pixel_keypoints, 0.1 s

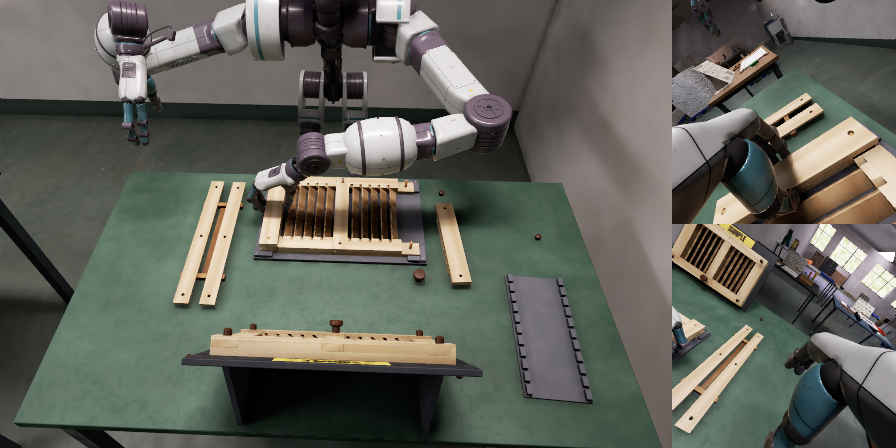R -497 -272 1247, 0 65 76, -4 76 -65, 119, tips 21 -14 152, 30 130 154, 6 130 155. L -179 -57 1360, -3 64 77, 100 6 0, 44, tips 21 -26 153, 33 -91 155, 9 -91 155. Base. Camera 1055, 0 -65 -76

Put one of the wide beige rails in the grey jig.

R300288500t500500500i500500500m500500500 L435424502446469502430468502t502476495i499512498m500511497 B500500500
